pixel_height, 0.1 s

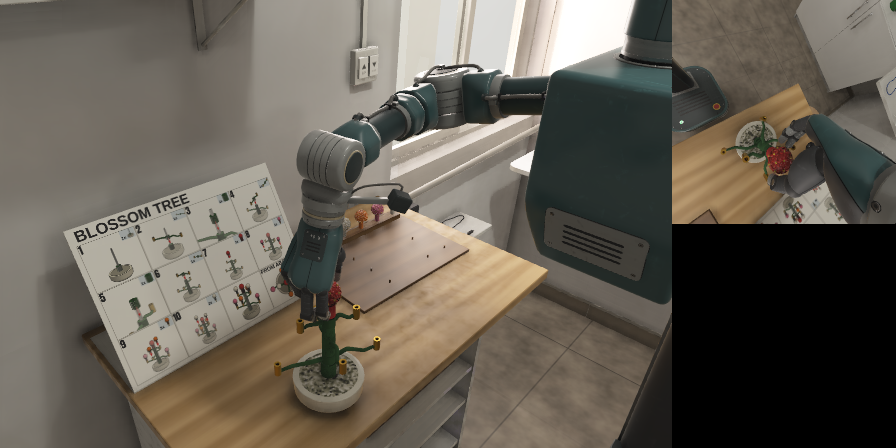R -10 487 627, 9 88 46, -35 46 -81, 49, tips 15 15 125, 24 79 126, 7 79 126, -10 40 66, -22 39 59. Camera 703, 0 50 87, 100 -1 0

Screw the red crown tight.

R328292216500441499500t500500500i500501500m500500500r500501499l500500500
